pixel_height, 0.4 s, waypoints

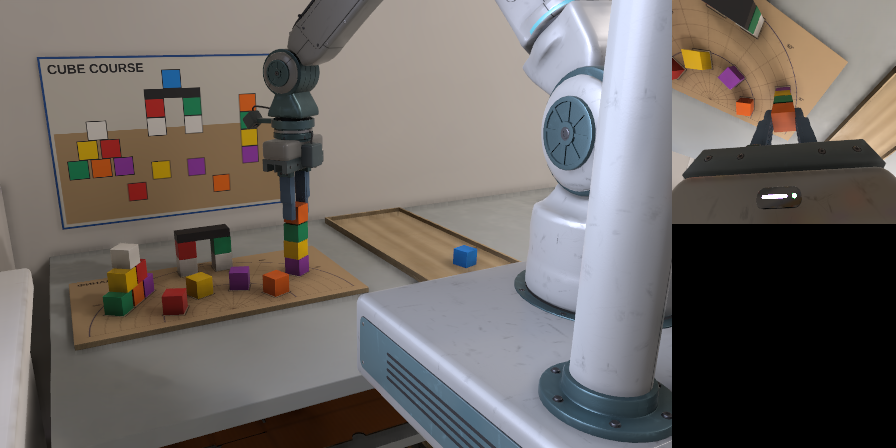R -70 261 955, 0 100 1, 49 -1 87, 29. Base. Camera 382, 0 29 96, 100 1 0

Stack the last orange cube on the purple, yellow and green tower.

R295210119500501500471 B500500500
